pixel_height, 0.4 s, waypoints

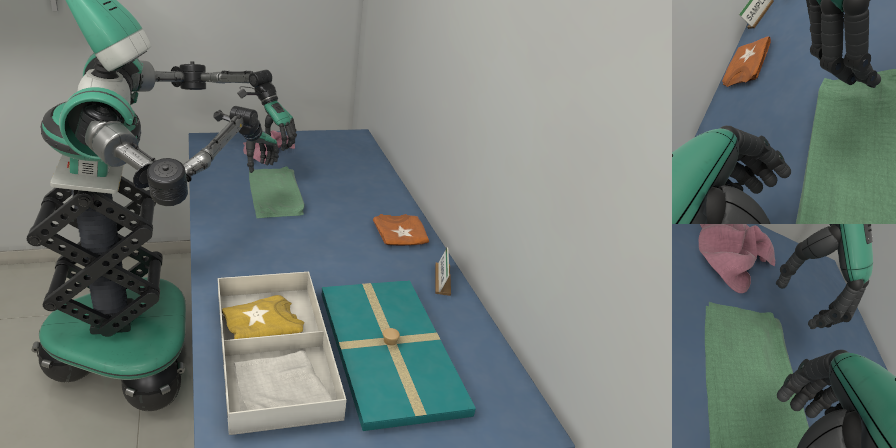R -193 847 1722, -1 100 -3, 43 3 90, 58, tips 15 10 125, 21 83 125, 4 83 125, -13 84 121, -27 86 109. L -148 847 1897, -4 100 1, -77 -4 64, 58, tips 15 -10 124, 21 -83 126, 4 -83 125, -13 -84 122, -27 -86 109. Base. Camera 990, 4 52 85, 100 -7 0

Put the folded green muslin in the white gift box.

R260170093502447500499t500500500i500500500m500500500r500500500l499500500 L287162093497553497500t500500500i500499500m500500500r500500500l500500500 B500500500
